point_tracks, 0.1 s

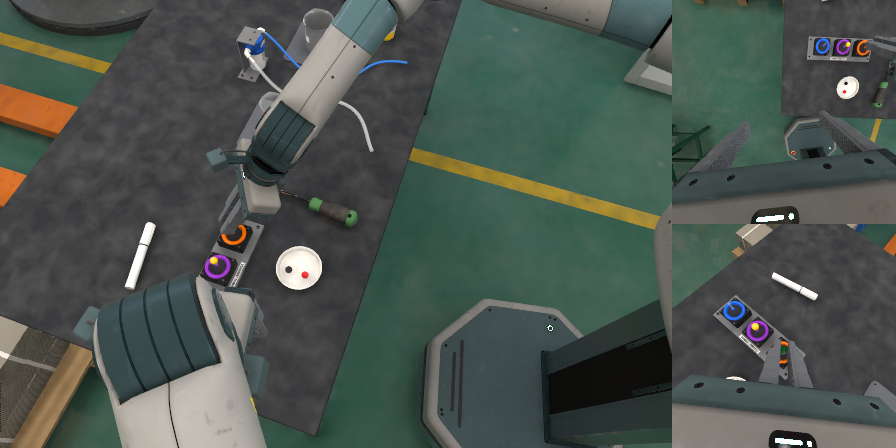R -199 -2 858, -49 50 72, -24 -87 44, 13. L -106 189 528, 0 45 89, 15 -88 44, 128. Camera 846, 0 -45 -89
0: (250.2, 185.7, 0.772)
1: (228.1, 229.9, 0.851)
2: (225.6, 214.5, 0.865)
10: (216.9, 373.5, 0.421)
11: (255.8, 326.1, 0.561)
12: (224.4, 463.1, 0.496)

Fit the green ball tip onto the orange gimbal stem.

0: (251.2, 191.7, 0.775)
1: (227.5, 228.2, 0.860)
2: (227.5, 218.6, 0.869)
10: (216.4, 373.3, 0.421)
11: (255.3, 326.0, 0.561)
12: (224.0, 462.9, 0.496)
